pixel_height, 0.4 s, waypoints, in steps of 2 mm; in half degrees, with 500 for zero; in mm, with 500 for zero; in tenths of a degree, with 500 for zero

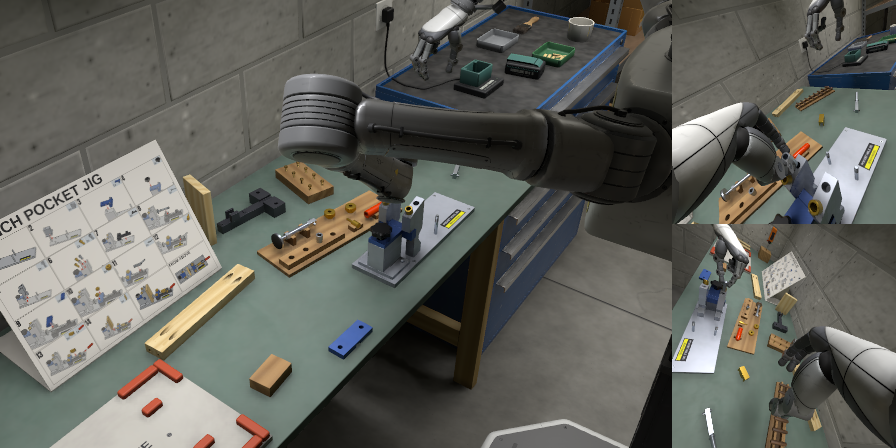R 237 684 1552, 0 100 1, -93 0 -37, 51, tips 13 17 134, 25 85 136, 7 85 135, -11 44 71. L 110 771 1211, 17 95 24, 40 16 -90, 3, tips 16 -37 134, 17 -63 135, 7 -49 67, -11 -47 60. Base. Camera 1806, 0 59 81, 100 0 0

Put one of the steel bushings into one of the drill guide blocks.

R436069561500500500499t500499500i500500500m500500500r500500500 L391181513500500500497t504489497i501511496m500500500r500500500 B500500500
